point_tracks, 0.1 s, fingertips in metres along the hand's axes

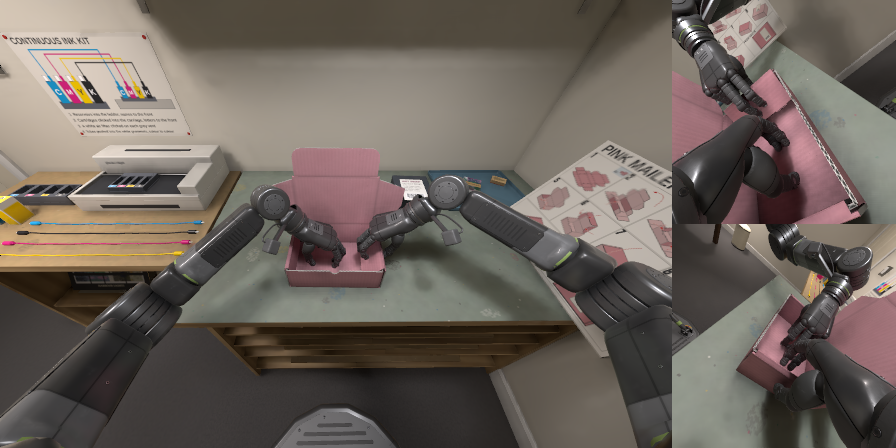R 111 78 576, -6 70 71, -100 -5 -4, 31, tips 16 38 123, 24 81 121, 3 87 129, -8 37 55, -22 38 54. L -33 101 599, 1 71 71, -100 0 2, 41, tips 16 -18 124, 22 -75 126, 5 -75 125, -9 -38 58, -21 -38 54. Base. Head -1 38. Camera 510, 0 -71 -70
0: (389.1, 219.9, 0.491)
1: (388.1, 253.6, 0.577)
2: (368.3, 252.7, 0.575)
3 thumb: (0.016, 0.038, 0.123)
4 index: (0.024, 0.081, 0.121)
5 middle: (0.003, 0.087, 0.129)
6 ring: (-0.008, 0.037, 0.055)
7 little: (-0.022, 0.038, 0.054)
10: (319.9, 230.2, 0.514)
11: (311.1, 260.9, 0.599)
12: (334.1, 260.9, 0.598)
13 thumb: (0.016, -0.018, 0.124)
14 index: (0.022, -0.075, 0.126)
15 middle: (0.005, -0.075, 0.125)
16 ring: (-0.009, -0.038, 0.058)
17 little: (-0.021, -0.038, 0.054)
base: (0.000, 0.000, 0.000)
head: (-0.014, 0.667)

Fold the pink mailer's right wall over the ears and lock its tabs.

0: (388.8, 220.1, 0.493)
1: (388.9, 254.1, 0.579)
2: (366.6, 253.0, 0.576)
3 thumb: (0.014, 0.037, 0.125)
4 index: (0.020, 0.096, 0.121)
5 middle: (0.003, 0.084, 0.129)
6 ring: (-0.011, 0.037, 0.062)
7 little: (-0.021, 0.038, 0.054)
10: (319.9, 235.3, 0.524)
11: (313.5, 264.9, 0.609)
12: (330.5, 265.1, 0.608)
13 thumb: (0.015, -0.024, 0.124)
14 index: (0.023, -0.071, 0.126)
17 little: (-0.020, -0.038, 0.054)
head: (-0.016, 0.667)
